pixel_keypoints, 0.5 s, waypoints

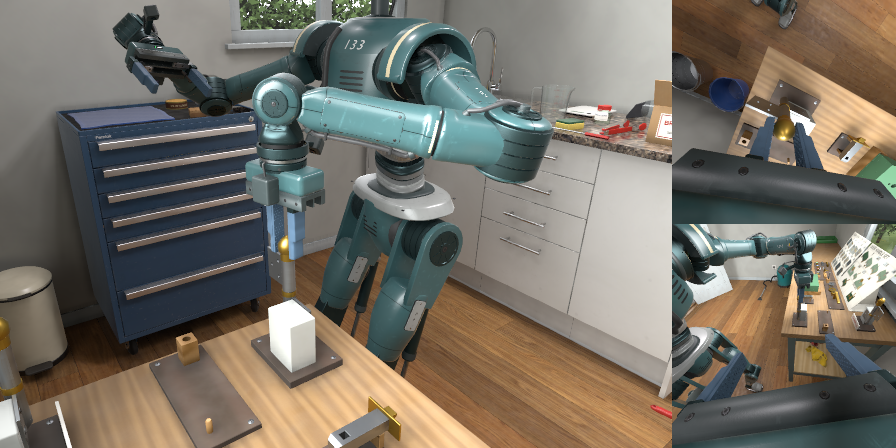R -303 -266 981, 62 68 -40, -64 14 -76, 110. L -71 32 726, 0 92 38, 76 25 -60, 27. Base. Camera 479, 0 -92 -38

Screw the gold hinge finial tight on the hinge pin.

R316247500 L447412500466540494436523507 B499500500
